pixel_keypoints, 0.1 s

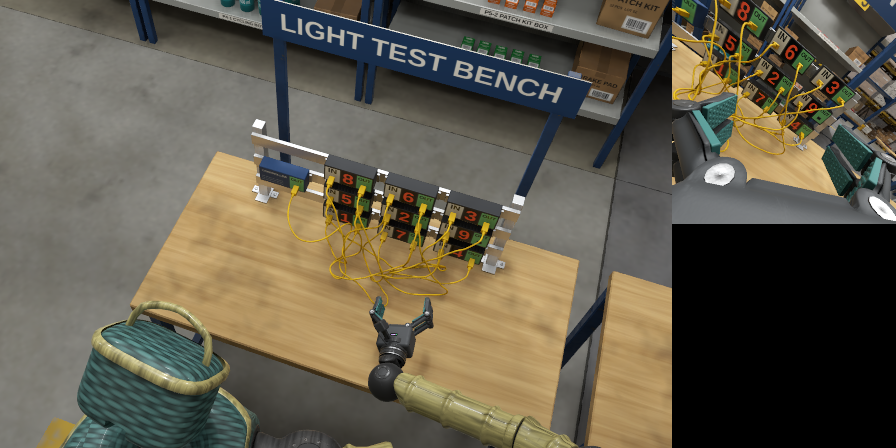R 172 198 1703, 24 -70 67, 93 -2 -36, 112. Base. Camera 2591, 3 -54 -84

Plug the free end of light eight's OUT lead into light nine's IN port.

R560680495539616487592622501
